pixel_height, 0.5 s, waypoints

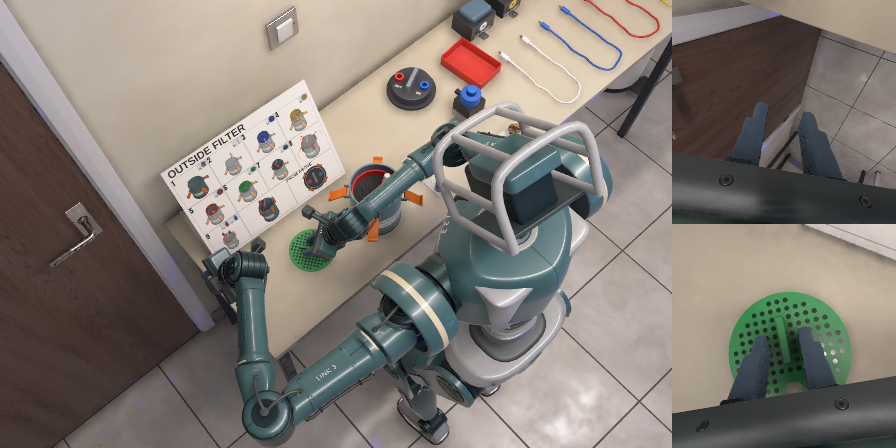R -145 1631 732, -53 84 11, 22 2 97, 28. L -344 1438 563, -53 83 18, 50 48 -72, 30. Base. Camera 1655, -4 90 44, 100 5 0

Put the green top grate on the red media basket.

R309246022500500500473 L211281217 B500500500
